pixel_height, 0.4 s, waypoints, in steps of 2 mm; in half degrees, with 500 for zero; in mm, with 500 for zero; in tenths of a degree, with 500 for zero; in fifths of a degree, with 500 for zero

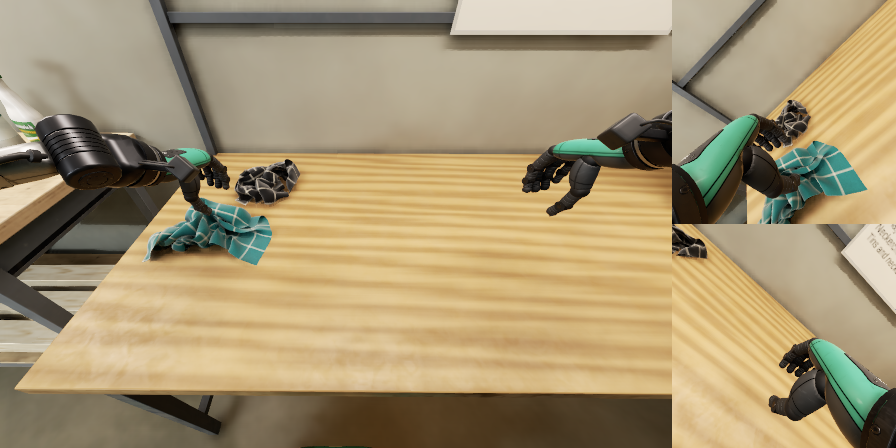R 369 264 352, -1 100 8, -8 -8 99, 45, tips 15 17 124, 21 77 125, 4 77 125, -13 77 122, -28 80 109. L -243 295 395, 3 97 23, -20 23 -95, 51, tips 15 -14 124, 21 -80 125, 4 -80 125, -12 -80 121, -28 -83 110. Base. Head 0 35. Camera 1281, 0 69 73, 100 0 0

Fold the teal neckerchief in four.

R542196508t500500500i500500500m500500500r500500500l500500500 L215197491497534503503t500502500i500499500m500499500r500498500l500499500 B500500500
